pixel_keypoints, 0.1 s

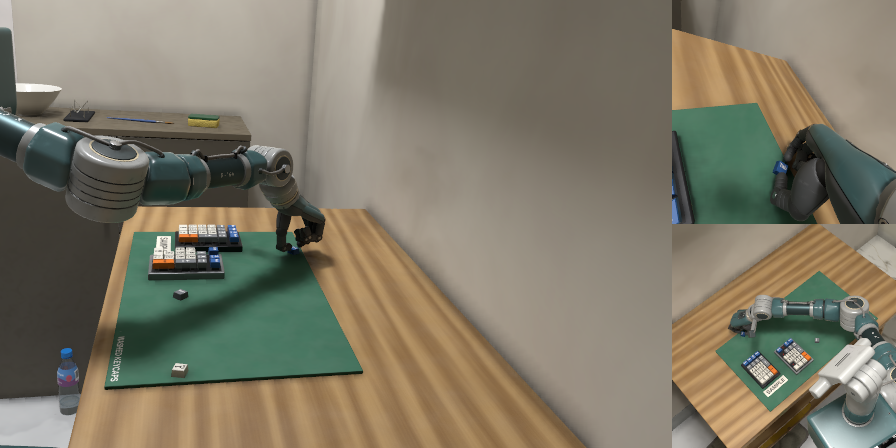R -84 55 1237, -10 94 33, 66 -19 73, 9, tips 18 30 107, 18 64 108, 7 43 74, -10 40 66, -21 39 59. Base. Camera 463, 9 -94 -32

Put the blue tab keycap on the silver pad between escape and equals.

R463457501454542503462538499t500499500i500500500m500500500r500500500l500500500 B500500500
